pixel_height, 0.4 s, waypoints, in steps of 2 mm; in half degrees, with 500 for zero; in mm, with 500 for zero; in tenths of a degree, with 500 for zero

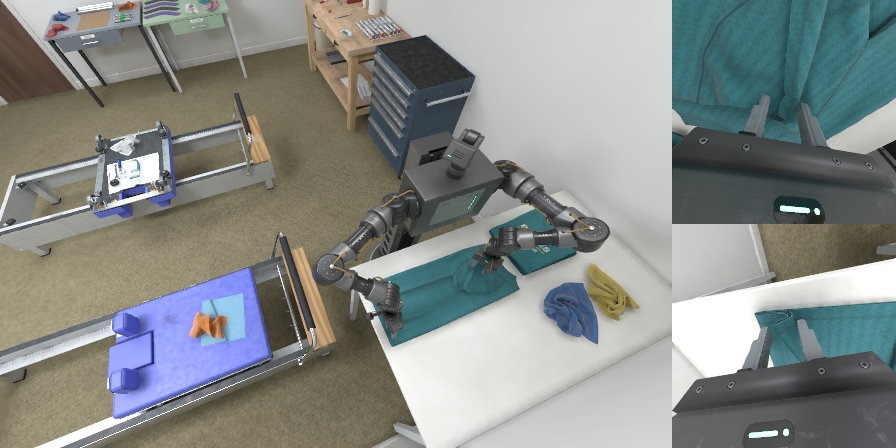R 209 1245 266, 13 94 -32, -34 34 87, 38. L 652 1238 548, 0 100 0, -78 0 62, 40. Base. Camera 2081, -2 84 54, 100 2 0

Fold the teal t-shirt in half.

R392333419539500516506 L482268425514500519512 B500500500
